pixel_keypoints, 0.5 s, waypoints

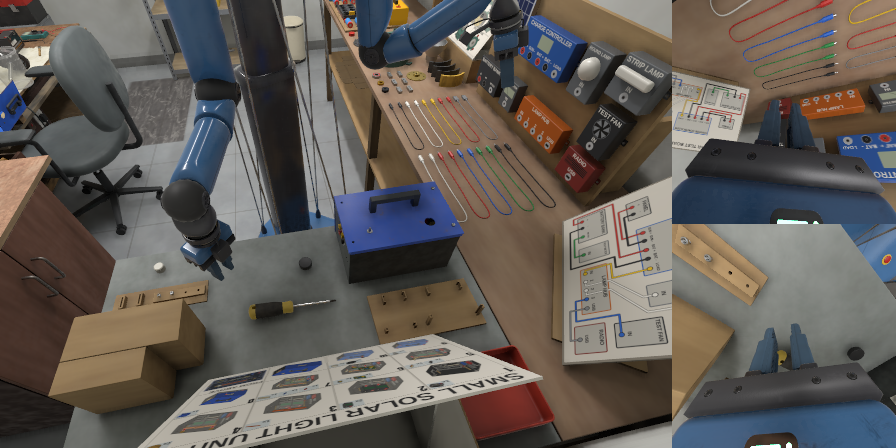R -259 103 749, 2 64 77, 50 -67 55, 22. L 440 -369 842, 36 69 62, 33 -72 61, 16. Base. Camera 726, -1 -64 -76

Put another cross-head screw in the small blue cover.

R319546530339601524342578528 L667210500669278500669289500 B499500500
